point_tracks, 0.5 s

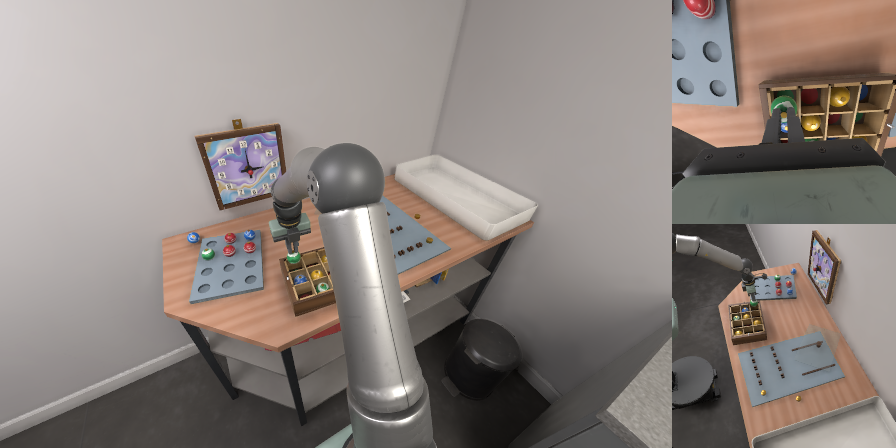R -137 79 826, -4 73 68, 92 -24 31, 8. Camera 704, 0 -78 -62
0: (288.5, 220.1, 0.744)
1: (287.3, 249.2, 0.822)
2: (296.1, 246.8, 0.830)

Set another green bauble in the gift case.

0: (289.8, 224.0, 0.753)
1: (288.7, 252.5, 0.831)
2: (297.1, 250.1, 0.840)
